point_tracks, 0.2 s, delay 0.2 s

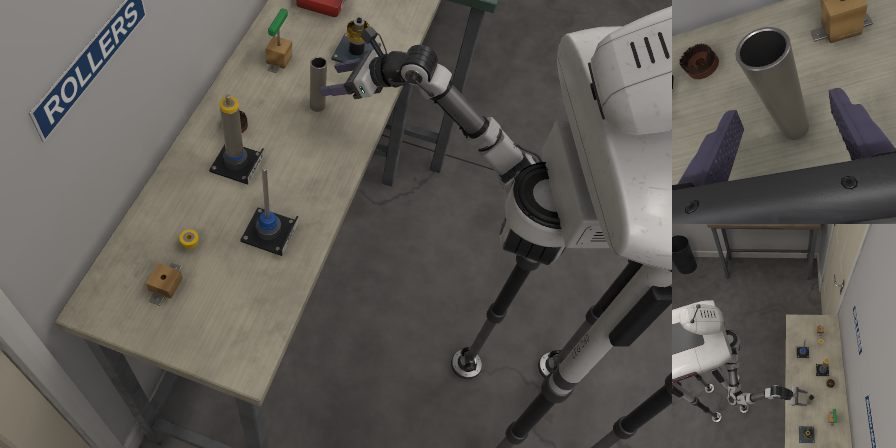R -6 -327 1556, -79 0 61, 41 -75 52, 72. Base. Camera 1224, 4 -55 -84
0: (376.3, 71.2, 1.483)
1: (324.0, 91.4, 1.532)
2: (340.6, 65.6, 1.580)
base: (0.000, 0.000, 0.000)

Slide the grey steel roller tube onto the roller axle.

0: (360.4, 69.8, 1.499)
1: (309.1, 89.8, 1.548)
2: (326.0, 64.3, 1.596)
